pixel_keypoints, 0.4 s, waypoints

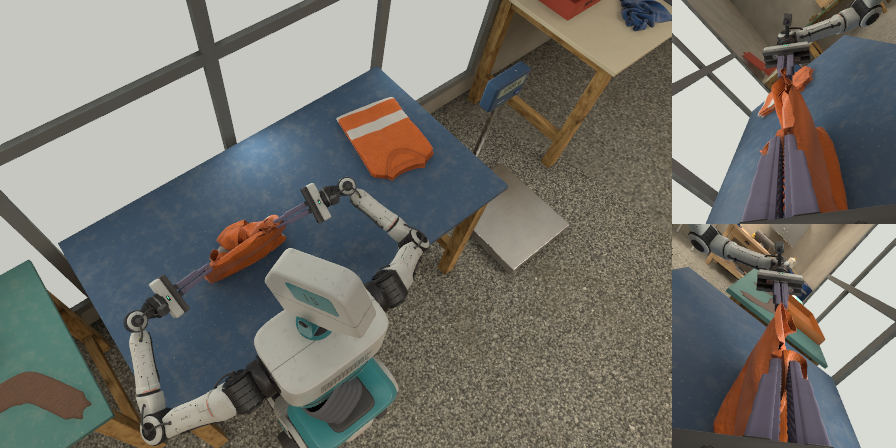R -191 -2 1709, -87 48 -12, -46 -88 -14, 7. L -405 141 1628, 67 -54 51, 54 82 17, 3. Base. Camera 1684, 3 -49 -87

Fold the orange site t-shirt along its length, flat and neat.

R477483505448516508445506506 L345611505378582507376577507 B500500500
